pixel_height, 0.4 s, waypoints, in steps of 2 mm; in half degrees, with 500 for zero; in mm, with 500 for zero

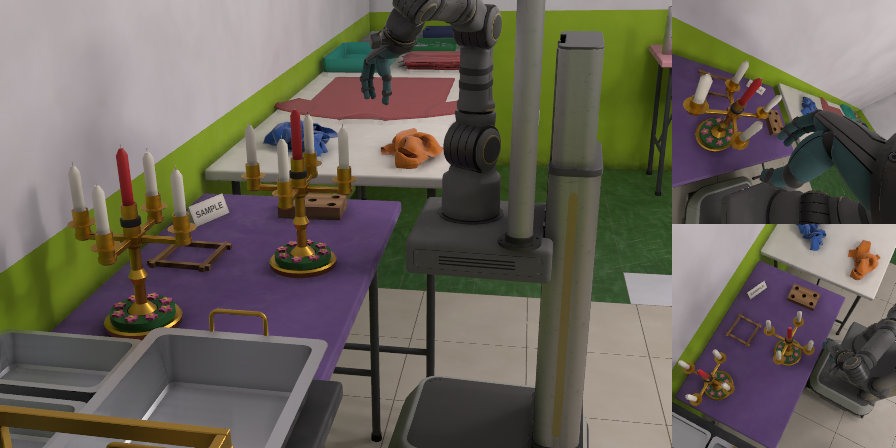R 68 352 1588, -2 100 0, -47 -1 88, 45, tips 13 11 104, 20 68 105, 5 68 106. Camera 1460, -1 36 93, 100 4 0

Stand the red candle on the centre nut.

R384096554500500499499t500500500i500500500m500500500
